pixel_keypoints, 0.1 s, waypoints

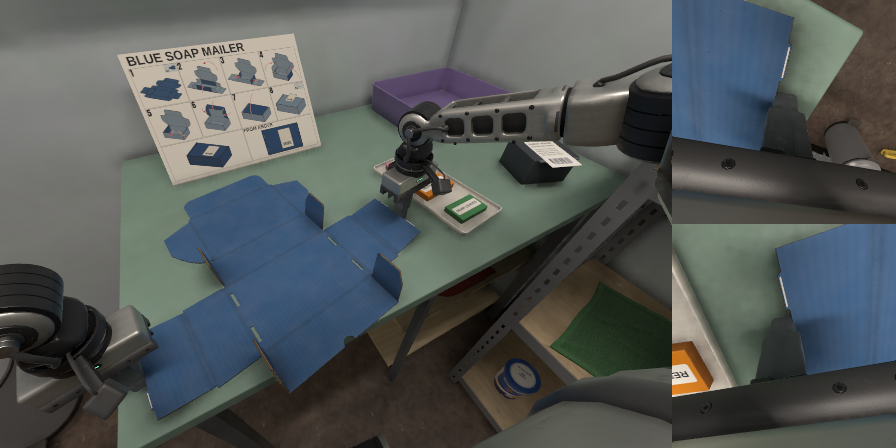R 145 -24 627, 0 70 71, -78 45 -44, 0. L -278 218 392, 0 69 72, -78 45 -44, 0. Base. Head -20 46. Camera 450, 0 -70 -72

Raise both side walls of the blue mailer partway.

R571396437564466449556473443 L241649437291716449311698455 B500500500 E505498
